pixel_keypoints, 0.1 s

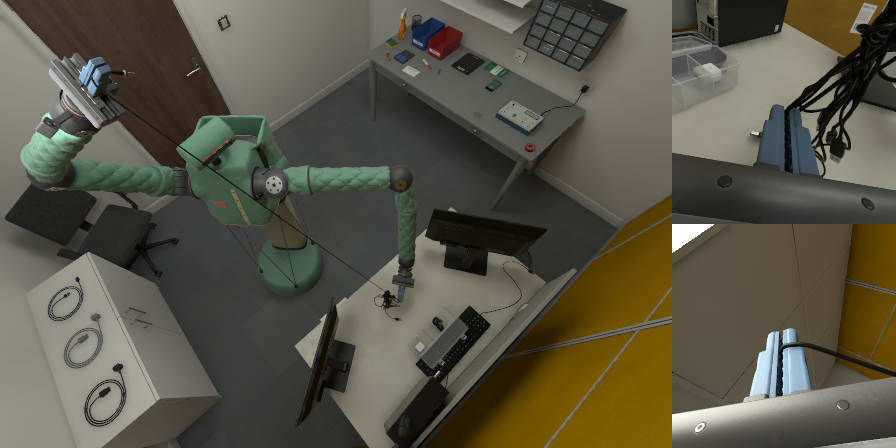R -374 -246 506, 72 -11 -69, 49 78 39, 2. L 332 395 1662, -20 97 -16, -97 -18 16, 3. Camera 1815, -10 -45 -89

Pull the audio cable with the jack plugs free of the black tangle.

R256317511266267515275282511 L566577500561612500564612501
